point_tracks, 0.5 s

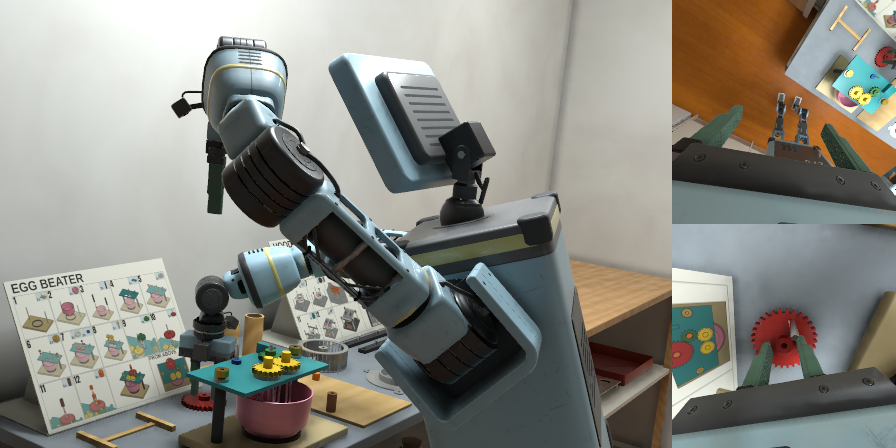R -277 351 2028, -9 98 16, 97 13 -22, 34. L -159 -34 1449, -9 98 16, 26 -13 96, 110. Base. Camera 1544, 9 -98 -16
0: (207.8, 334.7, 2.009)
1: (191.8, 387.7, 2.034)
2: (215.7, 391.8, 2.022)
10: (235.3, 120.4, 1.430)
11: (244.5, 195.6, 1.512)
12: (212.9, 205.0, 1.387)
base: (0.000, 0.000, 0.000)

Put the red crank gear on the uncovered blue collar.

0: (207.6, 337.0, 2.010)
1: (199.1, 391.2, 2.031)
2: (208.0, 392.8, 2.027)
10: (235.7, 120.2, 1.430)
11: (244.8, 195.4, 1.511)
12: (213.2, 204.8, 1.387)
